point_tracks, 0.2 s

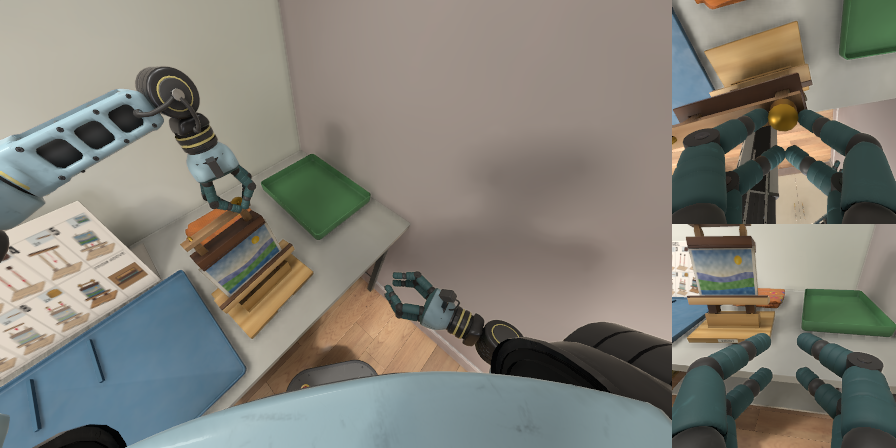R 141 153 545, -78 -35 52, 61 -64 47, 22, tips 19 -19 131, 19 19 131, -19 19 131, -19 -19 131. L -215 -46 494, 17 69 71, 82 -50 29, 25, tips 18 20 131, 19 -21 131, -19 -6 127, -19 9 127. Base. Camera 696, 0 -59 -81
0: (443.8, 313.5, 0.482)
1: (388.7, 292.6, 0.535)
2: (397.1, 279.3, 0.555)
3: (0.019, -0.019, 0.131)
4: (0.019, 0.019, 0.131)
5: (-0.019, 0.019, 0.131)
6: (-0.019, -0.019, 0.131)
10: (205.8, 152.5, 0.409)
11: (246.7, 197.3, 0.500)
12: (227.6, 206.8, 0.488)
13: (0.018, 0.020, 0.131)
14: (0.019, -0.021, 0.131)
15: (-0.019, -0.006, 0.127)
16: (-0.019, 0.009, 0.127)
base: (0.000, 0.000, 0.000)

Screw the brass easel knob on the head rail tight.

0: (443.8, 313.4, 0.483)
1: (388.7, 292.5, 0.535)
2: (397.1, 279.1, 0.555)
4: (0.019, 0.019, 0.132)
10: (209.2, 150.2, 0.413)
11: (248.8, 192.2, 0.512)
12: (230.6, 207.9, 0.482)
13: (0.018, 0.027, 0.131)
14: (0.019, -0.027, 0.130)
15: (-0.019, -0.020, 0.129)
16: (-0.019, 0.020, 0.129)
